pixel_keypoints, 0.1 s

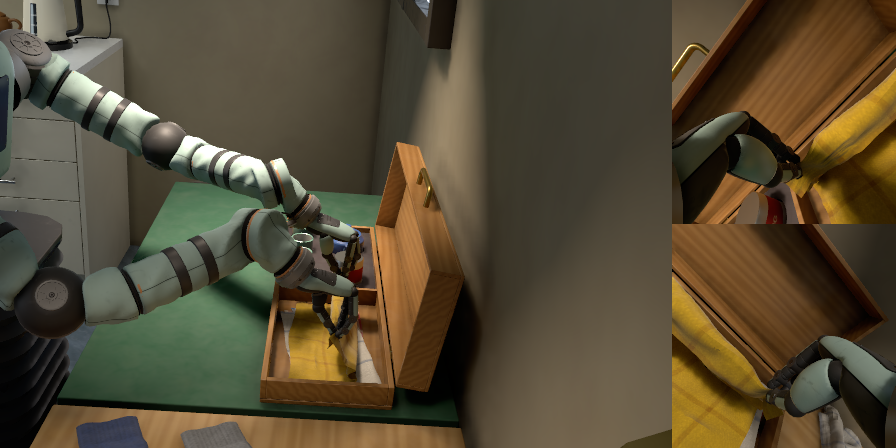R 7 159 1145, 13 91 40, 99 -12 -5, 0, tips 12 28 104, 18 38 104, 3 36 104. L 15 84 1326, 14 91 40, -99 13 5, 0, tips 12 -29 105, 18 -40 105, 3 -41 106. Base. Camera 1483, 8 -91 -40

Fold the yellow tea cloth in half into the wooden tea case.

R488559505490664504503661504t502517494i497489494m502496497 L494484503496577503507575503t502480493i498512495m501506497 B500500500
